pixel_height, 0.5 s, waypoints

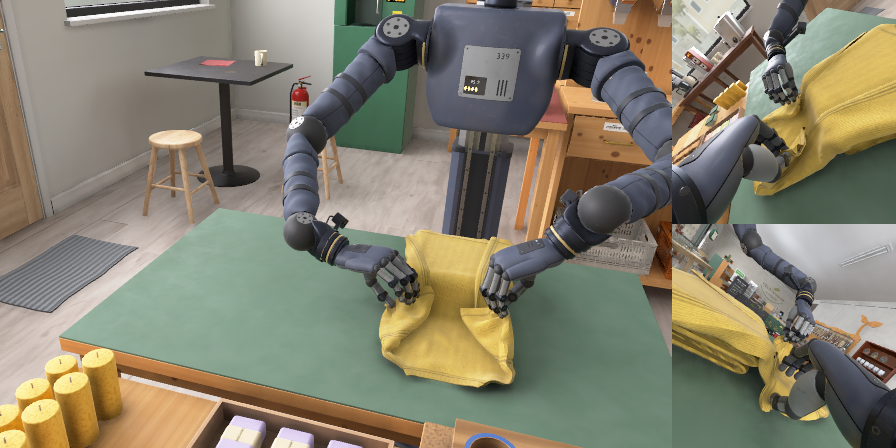R 139 549 862, 55 79 -28, 71 -61 -35, 35, tips 15 22 124, 21 72 126, 4 72 126, -13 72 122, -28 74 109. L 300 506 784, -5 100 0, 99 5 -12, 0, tips 15 -48 120, 16 -61 126, 3 -54 123, -13 -52 122, -28 -54 109. Base. Camera 583, 1 43 91, 100 -3 0

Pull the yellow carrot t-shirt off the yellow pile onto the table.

R389297030505494511501t500500501i500500500m500500500r500501500l500500500 L503303076500499500501t504480489i503523491m501506497r500500500l500499500
